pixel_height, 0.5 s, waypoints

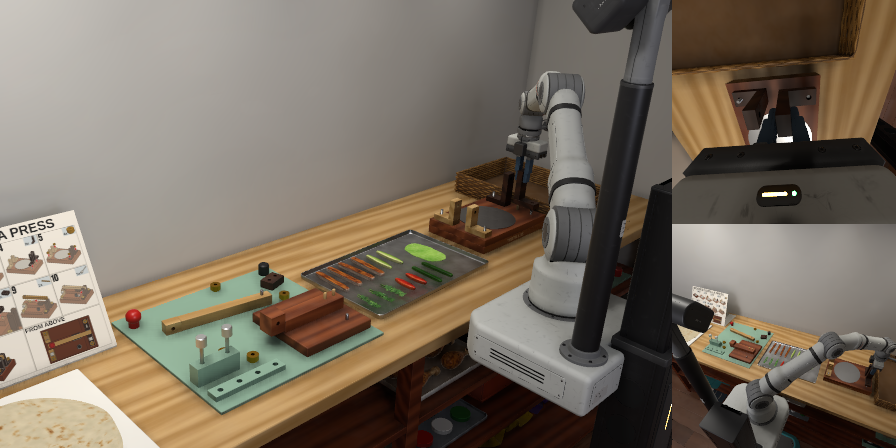R 585 741 2114, 0 100 0, 68 0 -73, 18. Base. Camera 890, 2 40 92, 100 -4 0

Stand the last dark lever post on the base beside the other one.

R520183127500500500482 B500500500
